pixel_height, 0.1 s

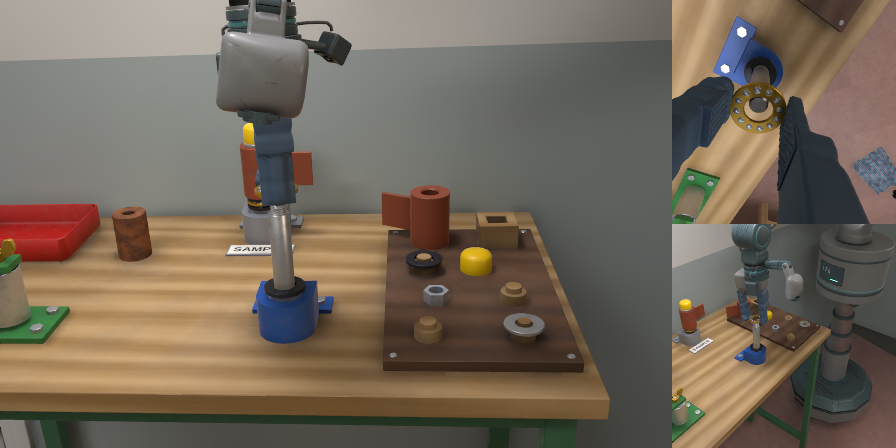R -68 244 673, 2 99 -10, 17 -10 -98, 41. Camera 399, -2 39 92, 100 5 0

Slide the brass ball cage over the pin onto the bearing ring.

R277199145500500501490
